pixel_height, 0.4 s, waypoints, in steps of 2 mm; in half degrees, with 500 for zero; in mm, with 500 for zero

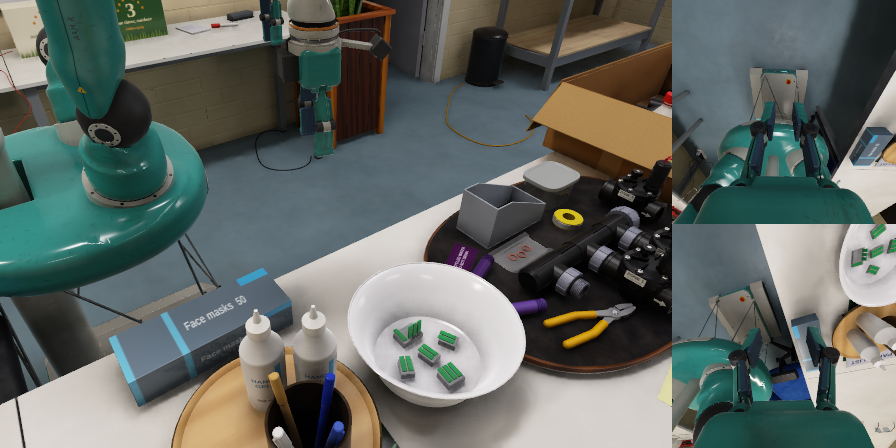R -29 311 615, -1 100 0, 35 1 -94, 58. L -136 286 1042, 0 100 0, 57 0 -82, 22. Camera 1295, 0 61 79, 100 0 0

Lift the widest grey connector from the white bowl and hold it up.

R339162486500536499500 L271034505500500500491
